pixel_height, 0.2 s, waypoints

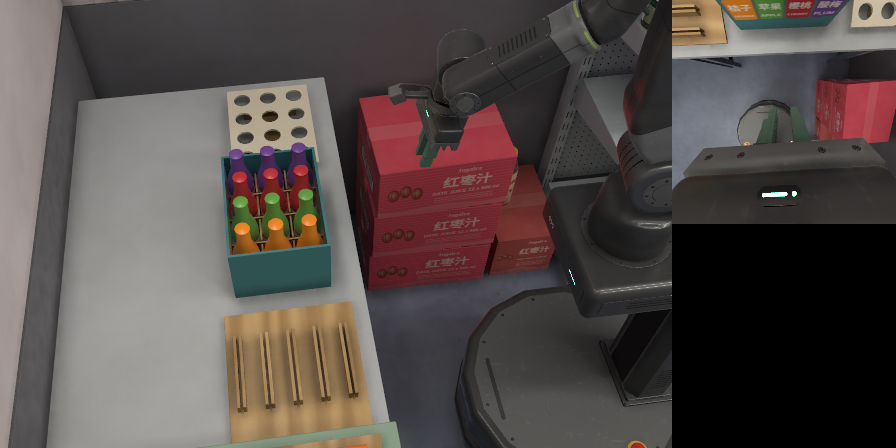R 154 1018 932, -18 98 1, -18 -4 98, 18. Base. Camera 1238, 0 79 61, 100 0 0

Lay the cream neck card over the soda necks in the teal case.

R410147201506495517500
